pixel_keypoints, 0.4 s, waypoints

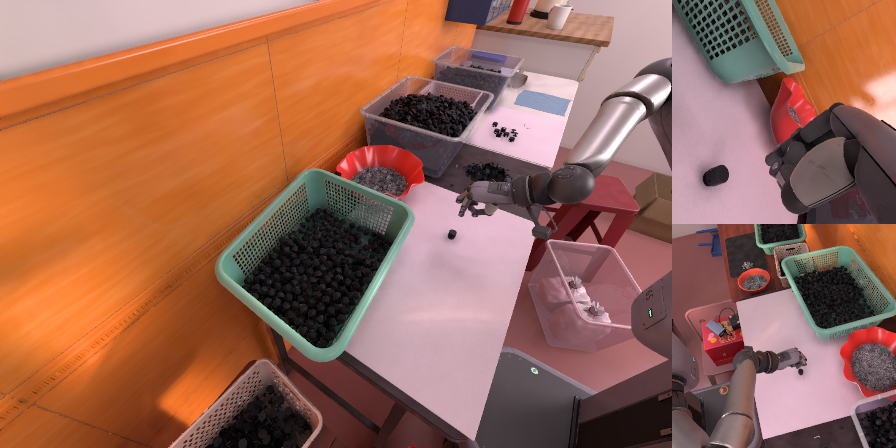R 295 -25 684, -21 46 86, -89 -46 2, 0, tips 18 38 69, 15 41 105, 5 37 62, -8 34 56. Camera 556, 0 -70 -71

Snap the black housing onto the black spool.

R653461545t499499498i500499500m500499500r500500500
